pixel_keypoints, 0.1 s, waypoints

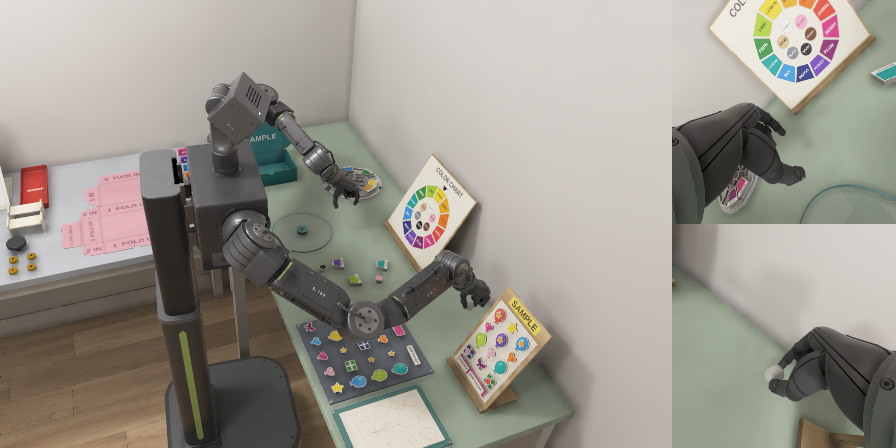R 375 222 1647, -5 77 63, 96 -13 24, 9, tips 13 23 104, 13 52 105, 5 38 53, -8 36 47, -19 35 43. L 32 -64 1907, -5 77 63, -95 17 -27, 33, tips 13 -8 104, 13 -71 105, 5 -36 62, -8 -34 55, -18 -32 50. Base. Camera 1265, 5 -77 -64

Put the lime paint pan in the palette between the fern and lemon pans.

R642572500630619500637617499t501512497i502489497m500500500r500500500l500499501 L514454456502503457522498458t500500500i500500500m500500499r500500499l500500500 B500500500
